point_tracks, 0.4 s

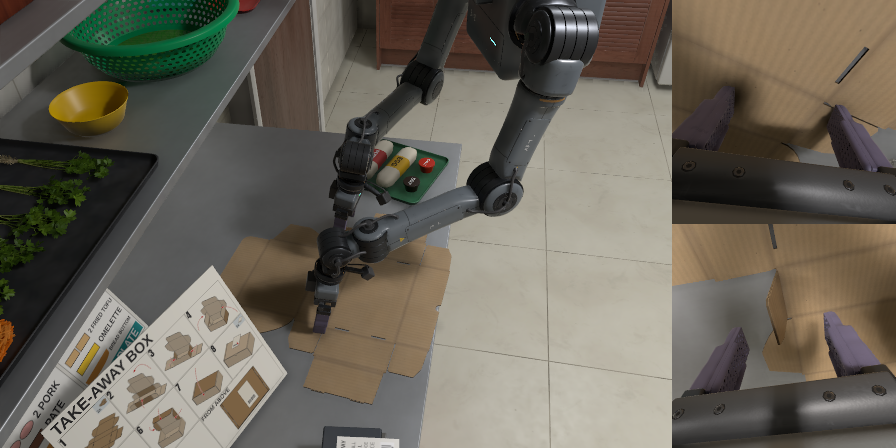R 20 -3 1575, -12 70 70, -31 65 -70, 76. L -35 202 1478, -16 73 67, -4 67 -74, 94. Base. Camera 1155, -5 -74 -67
0: (349.6, 185.8, 1.491)
1: (348.8, 209.4, 1.609)
2: (337.0, 234.3, 1.542)
10: (327.5, 275.1, 1.398)
11: (318.5, 329.2, 1.436)
12: (321.2, 291.5, 1.521)
base: (0.000, 0.000, 0.000)

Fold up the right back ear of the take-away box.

0: (349.5, 191.6, 1.508)
1: (346.8, 219.6, 1.612)
2: (340.0, 234.1, 1.573)
10: (328.8, 272.4, 1.395)
11: (320.1, 320.8, 1.446)
12: (322.0, 294.4, 1.505)
